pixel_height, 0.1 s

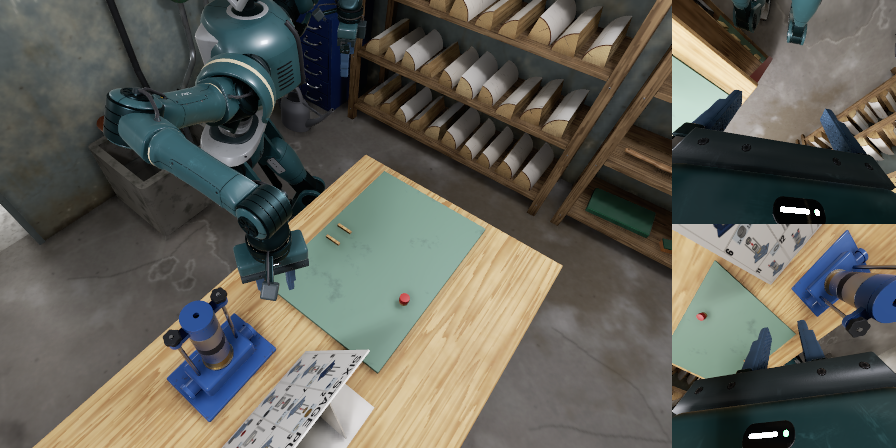R -90 664 367, 0 100 -1, -95 0 -33, 38. L 49 664 1099, 0 100 0, 16 0 99, 110. Base. Camera 937, 2 79 61, 100 -2 0

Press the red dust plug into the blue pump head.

R307283246501483500500 L347060273500500500500 B500500500
